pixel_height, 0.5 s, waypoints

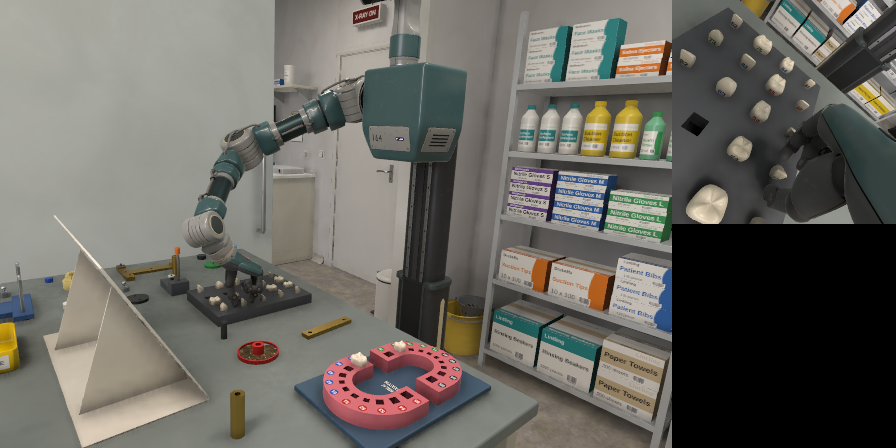R -213 418 1004, 0 100 0, 77 0 63, 16, tips 15 25 125, 15 68 125, 6 43 74, -10 40 66, -21 39 60. Base. Camera 459, 1 21 98, 100 -4 0

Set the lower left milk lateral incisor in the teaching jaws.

R243299040500500500493t500505499i500497501m500500500r500500499l500500500 B500500500
